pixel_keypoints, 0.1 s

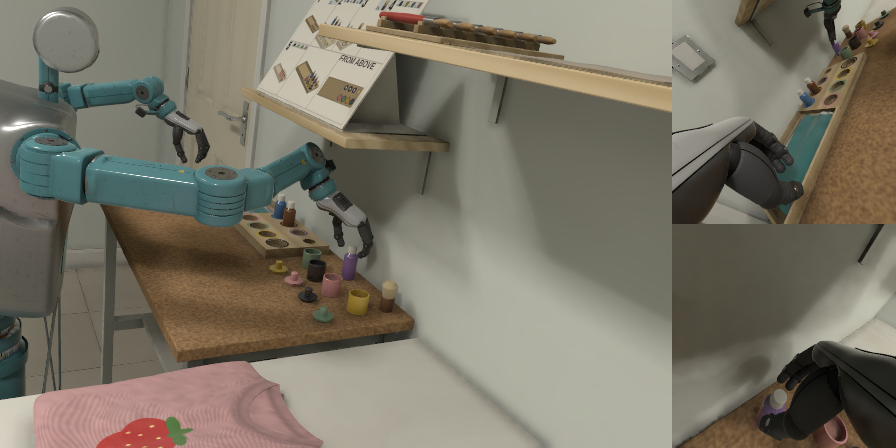R 37 50 1398, 6 82 57, 79 30 -53, 46, tips 15 16 125, 21 77 126, 4 77 125. L -414 -188 1764, 3 95 32, -100 2 3, 23, tips 15 -28 124, 21 -65 125, 4 -66 125. Base. Camera 563, 15 -94 -32

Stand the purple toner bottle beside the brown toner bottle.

R512477504502534505527550503t500500500i500500500m500500500 L351338500349401500362400500t500500500i500500500m500499500 B500500500
